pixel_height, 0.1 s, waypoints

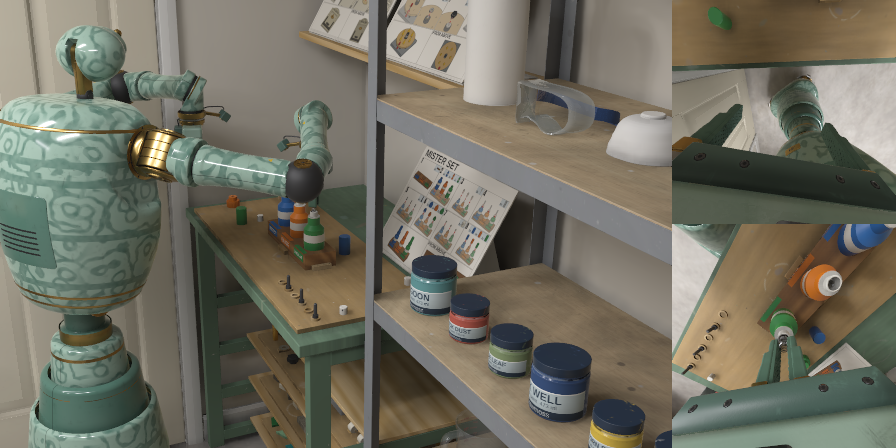R -56 697 2048, 0 100 1, 24 -1 97, 11. L -362 642 2141, 0 100 0, 14 0 -99, 110. Base. Camera 873, 0 35 94, 100 0 0

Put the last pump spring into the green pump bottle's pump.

R313200174501501501496 L194168231499500500500
